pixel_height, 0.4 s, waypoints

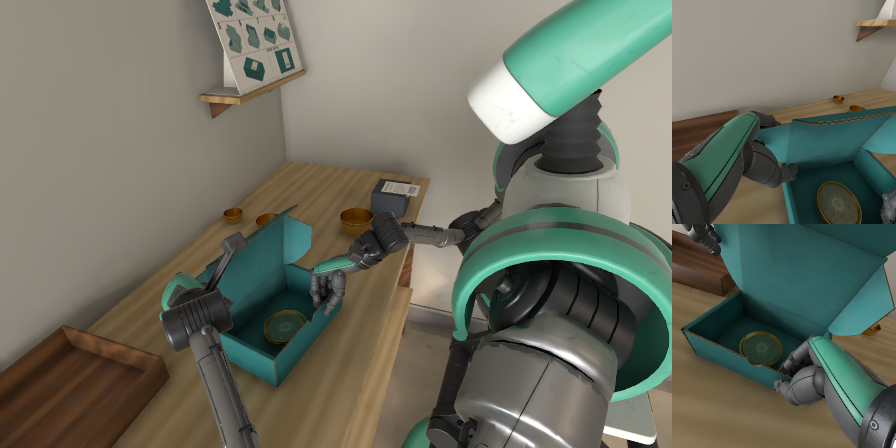R -36 572 592, -18 94 -29, -87 -1 49, 0, tips 15 37 124, 19 50 124, 4 50 125, -12 50 122, -25 50 109. L -217 453 497, 19 76 62, 89 13 -43, 51, tips 15 -24 124, 21 -88 125, 4 -91 125, -17 -96 121, -22 -82 110. Base. Camera 628, -1 52 85, 100 1 0

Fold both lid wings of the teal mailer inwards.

R330300056499501500500t504528487i501489495m501493496r500495497l498500500 L214297175500500500503t500500500i498493501m501501501r500502500l511495497 B500500500
